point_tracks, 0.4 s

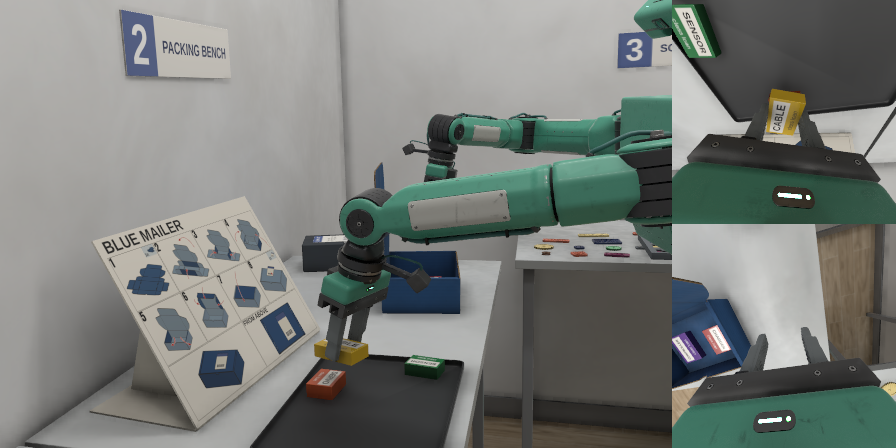R 246 -35 1728, -14 97 21, 33 -16 93, 50. L 12 183 1013, -17 93 33, -61 16 -78, 43. Base. Camera 449, -4 -98 -19
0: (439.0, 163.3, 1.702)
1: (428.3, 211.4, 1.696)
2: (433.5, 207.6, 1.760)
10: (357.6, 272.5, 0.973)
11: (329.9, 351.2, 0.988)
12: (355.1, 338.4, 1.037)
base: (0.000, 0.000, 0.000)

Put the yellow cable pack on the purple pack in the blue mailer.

0: (439.0, 163.2, 1.702)
1: (428.2, 211.3, 1.695)
2: (433.5, 207.5, 1.760)
10: (385.8, 247.3, 1.069)
11: (362.7, 316.1, 1.100)
12: (387.5, 309.0, 1.131)
